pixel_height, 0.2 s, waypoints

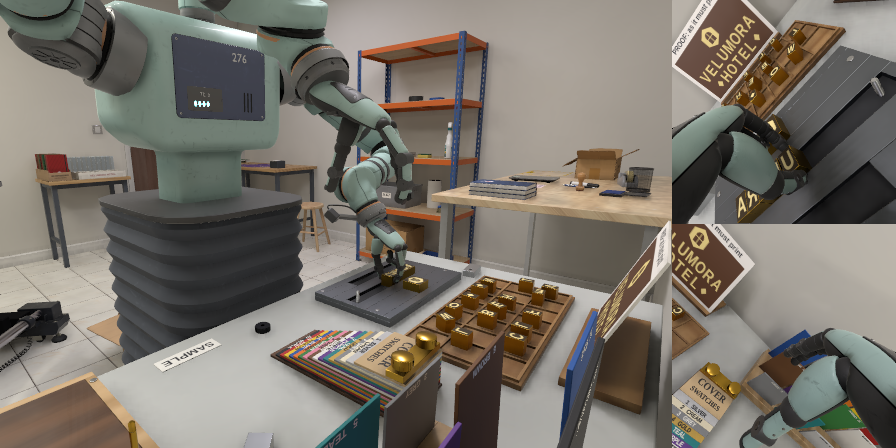R 32 53 415, 0 100 0, 76 0 -65, 81, tips 13 -10 103, 18 89 104, 3 90 105. L 106 272 725, 1 100 1, -77 0 64, 11, tips 13 -23 104, 14 -56 105, 6 -37 53. Base. Camera 303, 0 22 98, 100 0 0

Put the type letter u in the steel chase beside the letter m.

L389275030499500500489t501488497i501512496m500500500
